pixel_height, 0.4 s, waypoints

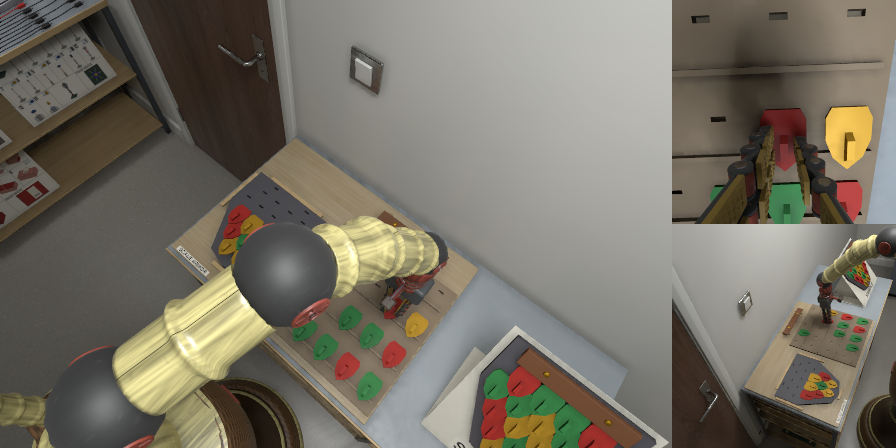R 167 992 283, -8 99 -10, 76 0 -65, 20. Base. Camera 1042, 2 89 46, 100 -2 0

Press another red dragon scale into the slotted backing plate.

R393306049500500500480 B500500500
